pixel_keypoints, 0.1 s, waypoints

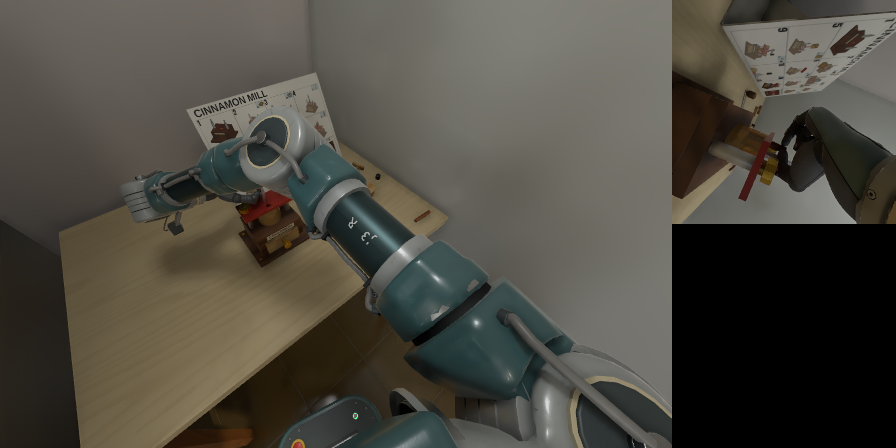R -175 -81 593, 93 17 31, -7 -77 64, 1, tips 18 34 106, 19 55 108, 6 43 68, -10 42 60, -21 40 55. Base. Camera 554, 0 -64 -77

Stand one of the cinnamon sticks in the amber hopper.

R373432498427455496428442504t500496500i499505500m500500500r500500501l500500499 B500500500
